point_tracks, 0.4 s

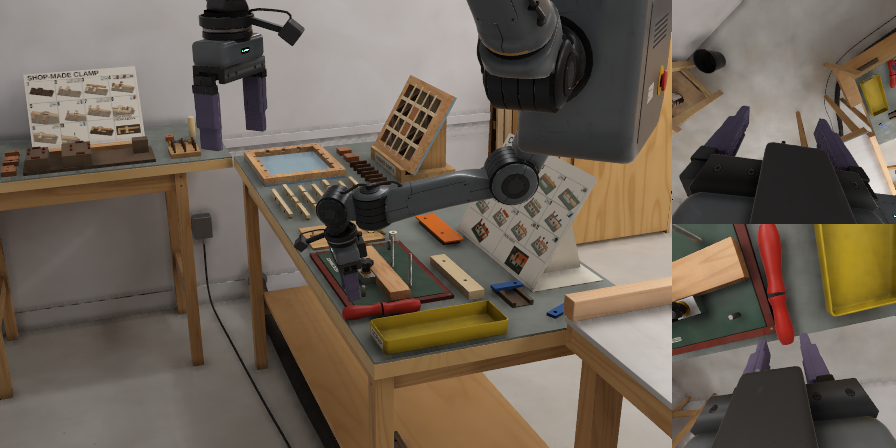R 33 141 1847, 16 86 49, 21 45 -87, 44. L -135 -124 1120, 2 93 36, 46 -33 82, 94. Base. Camera 883, -2 -93 -36
0: (341.5, 240.9, 1.789)
1: (346.6, 280.1, 1.875)
2: (353.4, 295.3, 1.819)
10: (227.1, 38.3, 1.077)
11: (256.7, 119.8, 1.167)
12: (208.2, 140.6, 1.074)
base: (0.000, 0.000, 0.000)

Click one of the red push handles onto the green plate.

0: (340.8, 245.3, 1.789)
1: (346.4, 283.5, 1.877)
2: (353.3, 299.2, 1.821)
10: (227.1, 38.1, 1.077)
11: (256.7, 119.6, 1.167)
12: (208.3, 140.5, 1.074)
